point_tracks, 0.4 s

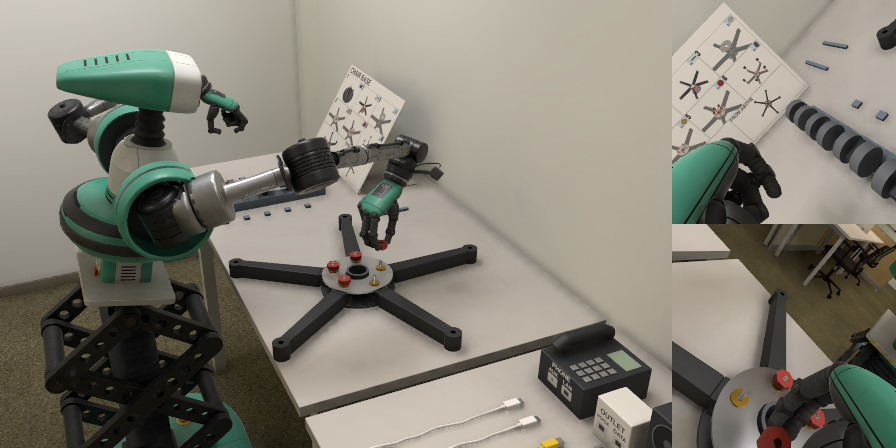R 104 40 1740, 3 90 43, -77 29 -57, 21, tips 16 29 124, 24 66 125, 7 64 125, -10 43 56, -22 42 51. L -310 -258 2184, 4 88 47, -99 9 -8, 21, tips 17 -22 107, 17 -72 108, 7 -44 75, -9 -40 66, -22 -39 60. Base. Camera 954, -3 -89 -46
0: (380.2, 192.2, 1.689)
1: (386.7, 237.6, 1.752)
2: (373.5, 243.1, 1.729)
3: (0.016, 0.029, 0.124)
4: (0.024, 0.066, 0.125)
5: (0.007, 0.064, 0.125)
6: (-0.010, 0.043, 0.056)
7: (-0.022, 0.042, 0.051)
10: (222.6, 93.3, 2.127)
11: (220.0, 134.0, 2.182)
12: (234.3, 132.9, 2.186)
13: (0.017, -0.022, 0.107)
14: (0.017, -0.072, 0.108)
15: (0.007, -0.044, 0.075)
16: (-0.009, -0.040, 0.066)
17: (-0.022, -0.039, 0.060)
base: (0.000, 0.000, 0.000)

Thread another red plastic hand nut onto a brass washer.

0: (380.7, 194.4, 1.691)
1: (384.6, 240.8, 1.750)
2: (376.4, 244.4, 1.734)
3: (0.018, 0.048, 0.118)
4: (0.022, 0.056, 0.122)
5: (0.006, 0.054, 0.121)
6: (-0.011, 0.042, 0.056)
7: (-0.021, 0.042, 0.051)
10: (222.5, 93.4, 2.127)
11: (219.9, 134.1, 2.183)
12: (234.2, 133.0, 2.186)
13: (0.016, -0.022, 0.107)
14: (0.017, -0.071, 0.108)
15: (0.006, -0.044, 0.075)
16: (-0.010, -0.040, 0.065)
17: (-0.021, -0.039, 0.059)
